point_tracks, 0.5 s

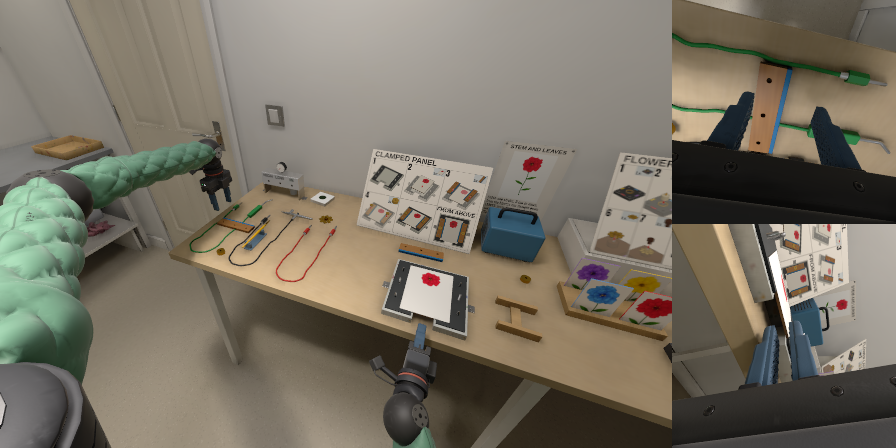R 214 272 719, 37 -53 76, 0 -82 -58, 12. L -441 -81 1105, 0 81 58, 39 -54 75, 58. Base. Head 25 35. Camera 664, 0 -81 -58
0: (412.0, 375.4, 0.628)
1: (418.7, 334.5, 0.728)
2: (421.0, 326.9, 0.710)
10: (213.8, 173.9, 1.035)
11: (228.2, 197.4, 1.134)
12: (214.3, 207.1, 1.076)
base: (0.000, 0.000, 0.000)
head: (0.437, 0.612)

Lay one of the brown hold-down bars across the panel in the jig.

0: (412.0, 375.4, 0.628)
1: (418.7, 334.4, 0.728)
2: (421.0, 326.8, 0.710)
10: (219.3, 191.6, 1.057)
11: (232.9, 213.1, 1.156)
12: (219.7, 223.5, 1.097)
